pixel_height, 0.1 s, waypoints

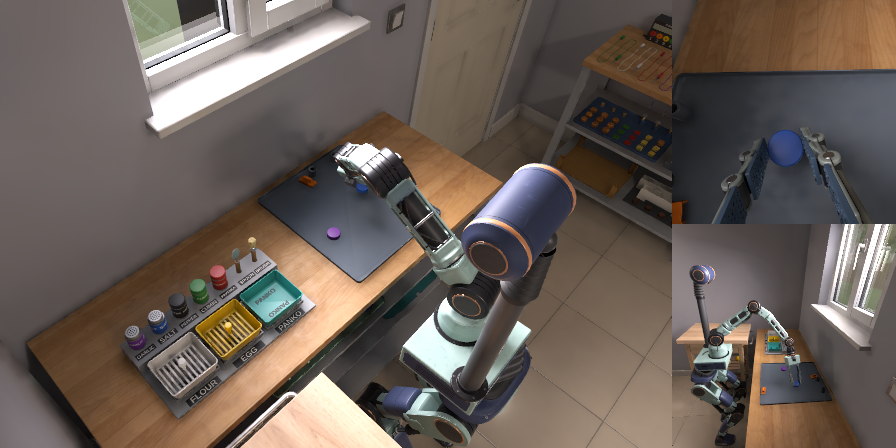R 138 1303 1311, 23 85 48, 89 1 -45, 43. Base. Camera 1364, 3 76 65, 100 -4 0

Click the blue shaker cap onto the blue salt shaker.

R339184132500478499491 B500500500
